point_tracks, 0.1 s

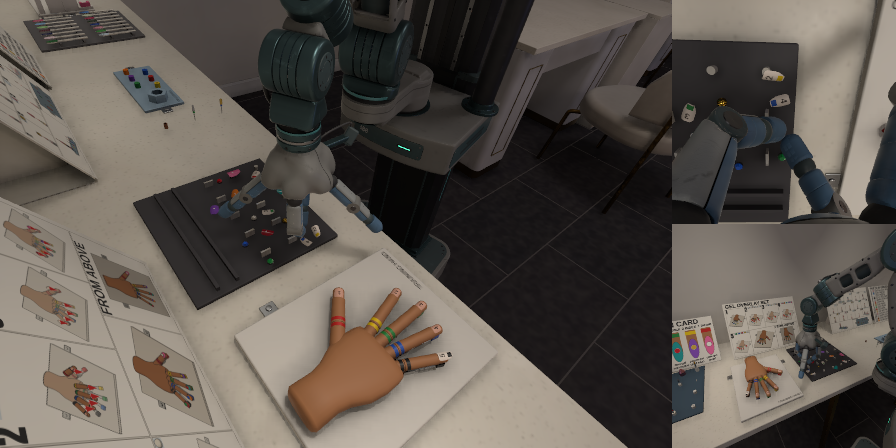R -59 1 625, -5 71 70, -8 70 -71, 1, tips 0 -11 156, 123 0 139, 0 9 155, -123 0 139. Base. Camera 510, 9 -71 -70
0: (298.3, 164.0, 0.541)
1: (300.2, 219.3, 0.632)
2: (298.3, 228.2, 0.617)
3: (0.000, -0.011, 0.156)
4: (0.123, 0.000, 0.139)
5: (0.000, 0.009, 0.155)
6: (-0.123, 0.000, 0.139)
base: (0.000, 0.000, 0.000)

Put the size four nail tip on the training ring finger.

0: (298.7, 163.4, 0.542)
1: (300.2, 217.7, 0.635)
2: (302.8, 226.1, 0.622)
3: (0.000, -0.007, 0.154)
4: (0.118, 0.000, 0.143)
5: (0.000, 0.004, 0.152)
6: (-0.120, 0.000, 0.142)
